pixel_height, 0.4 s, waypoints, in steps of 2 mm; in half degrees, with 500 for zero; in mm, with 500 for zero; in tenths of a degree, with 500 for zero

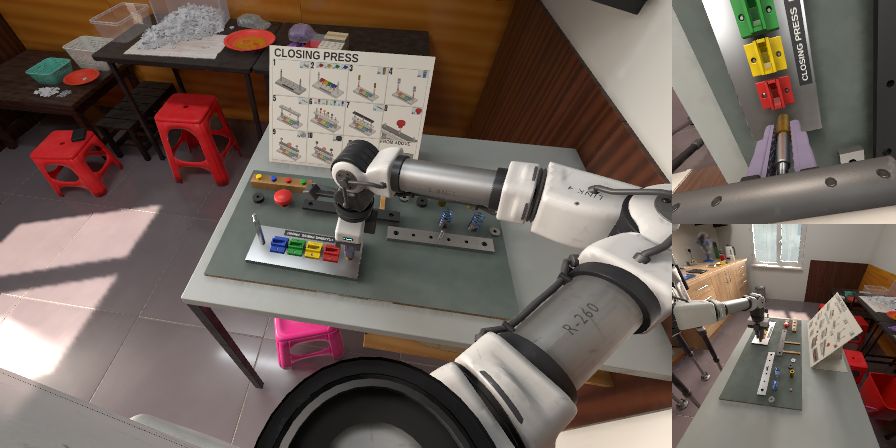R 31 554 380, -1 100 0, 19 0 98, 17. Base. Camera 1414, 0 78 63, 100 0 0

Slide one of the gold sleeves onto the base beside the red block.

R350246432500499500512 B500500500
